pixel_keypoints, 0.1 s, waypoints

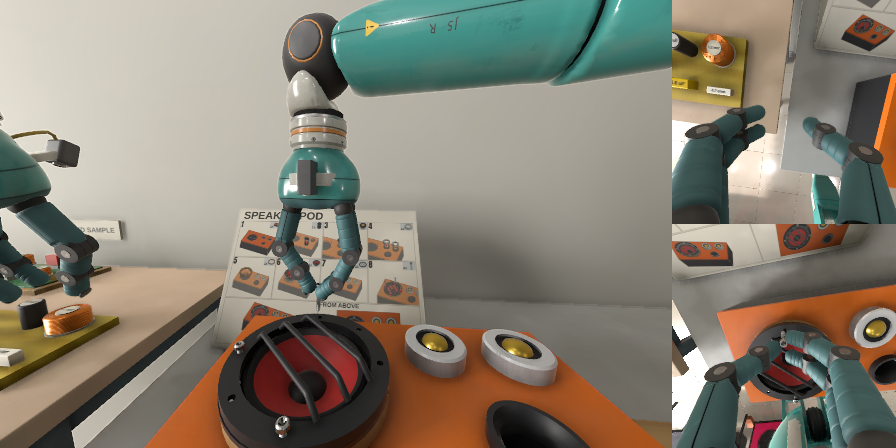R -21 67 261, -2 99 15, 98 5 -20, 3, tips 0 -11 145, 12 10 146, -12 8 146. L -297 59 230, -3 90 44, 100 4 -1, 40, tips 0 29 146, 12 -28 147, -12 -28 147. Base. Camera 292, 0 -99 -15

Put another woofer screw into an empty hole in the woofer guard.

R480433491475589498490591501t500500499i500499499m500500500 L136407496243587498181582499t500499500i500500500m500500500 B500499500
